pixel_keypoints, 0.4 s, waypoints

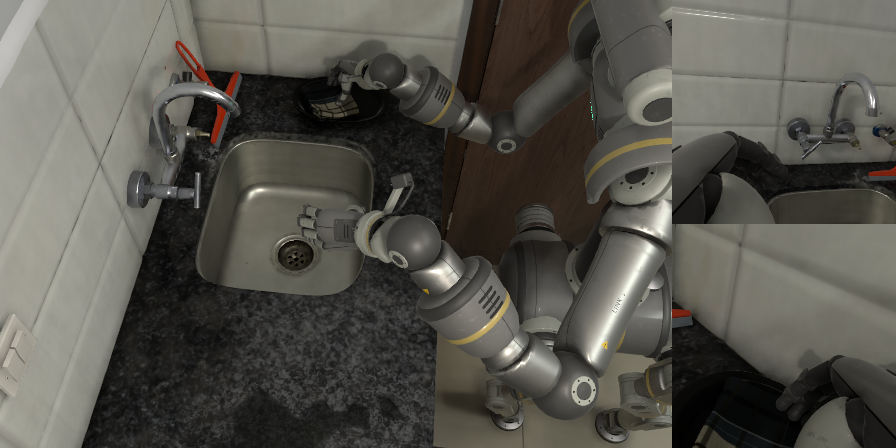R -1 -309 1578, -41 53 74, -23 -85 47, 48, tips 12 9 105, 18 69 105, 3 70 105, -10 70 102, -23 69 93. L -3 -21 1067, -5 -21 98, 100 -3 5, 70, tips 13 2 105, 18 -80 105, 3 -81 105, -10 -81 102, -23 -81 89. Camera 1978, 0 -57 -82

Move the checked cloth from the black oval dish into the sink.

R517256507497324507491294505t500500500i500500500m500500500r500500500l499503498 L501503501523477500469480501t500499500i500500500m500499500r500500500l500500500
